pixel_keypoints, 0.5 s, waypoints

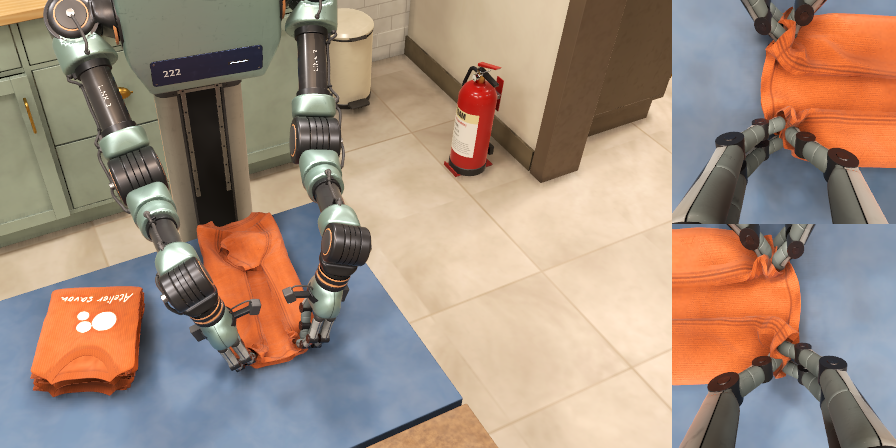R -170 244 1406, 31 62 72, 32 64 -69, 0, tips 0 -9 145, 12 2 147, -12 4 146. L -56 213 1439, -31 76 57, -31 -65 70, 0, tips 0 9 146, 12 -7 147, -12 -6 147. Base. Camera 1162, 1 -73 -68

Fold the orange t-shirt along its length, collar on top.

R377639500405684500408696500t500528483i500477487m500479488 L490594504466653504470669501t500469481i500525486m500524487 B500500500
